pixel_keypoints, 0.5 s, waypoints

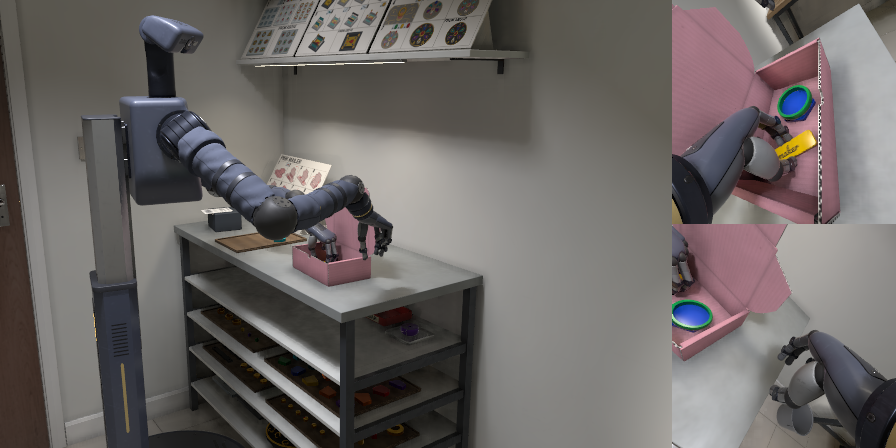R 100 80 1717, 1 97 23, 70 -17 69, 41, tips 15 19 124, 24 75 126, 6 75 125, -10 40 66, -21 39 59. L -44 127 1995, 2 98 22, -87 -9 48, 24, tips 16 -25 124, 24 -64 125, 6 -64 125, -10 -43 56, -22 -42 51. Base. Camera 1457, 0 -97 -23

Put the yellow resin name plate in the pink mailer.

R535478500527545498543538502t500500500i500501500m500500500r500500500l500500500 L485503500479556501492559499t500506500i500495500m500494500r500500500l500500500 B500500500
